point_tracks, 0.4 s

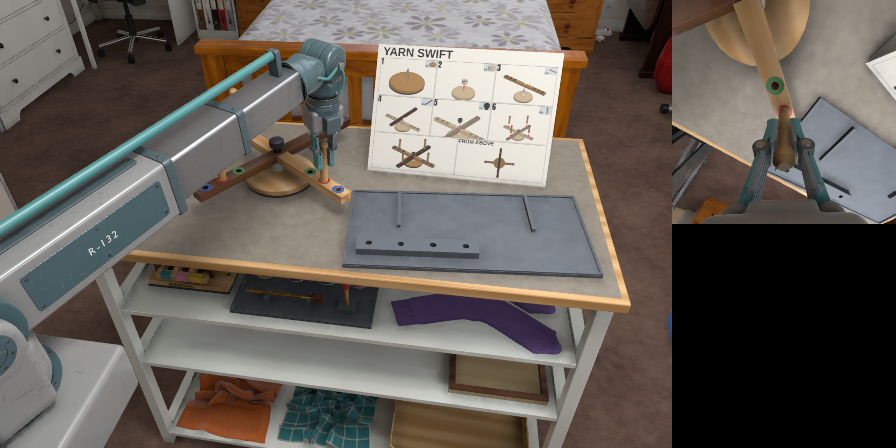R -27 -138 1223, 0 76 66, 87 -32 37, 15. Base. Camera 778, -4 -78 -62
0: (321.8, 109.7, 1.145)
1: (315.6, 161.2, 1.217)
2: (329.7, 156.7, 1.230)
base: (0.000, 0.000, 0.000)

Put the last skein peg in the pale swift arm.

0: (318.8, 104.0, 1.144)
1: (317.3, 156.1, 1.216)
2: (325.8, 153.3, 1.223)
